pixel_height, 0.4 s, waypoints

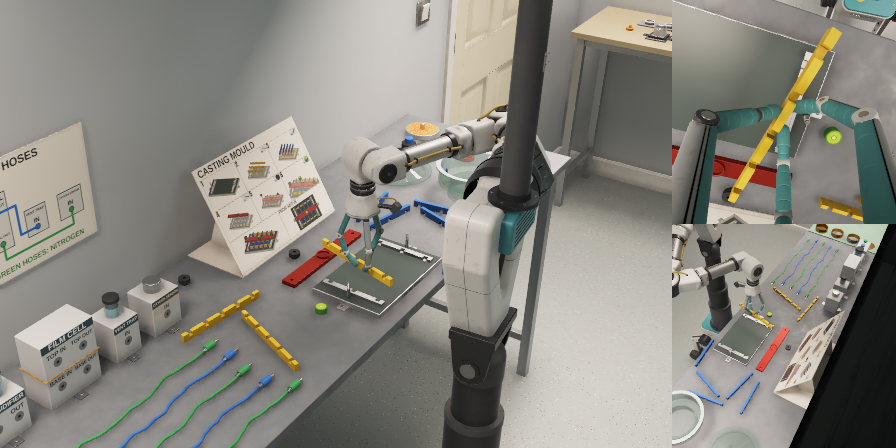R 70 1196 1852, 2 100 1, -75 2 -66, 17, tips 0 -9 200, 15 8 200, -16 8 199. Base. Camera 1298, 0 51 86, 100 0 0

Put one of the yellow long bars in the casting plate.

R368257098502558500486t500516494i499488498m500489498 B500500500
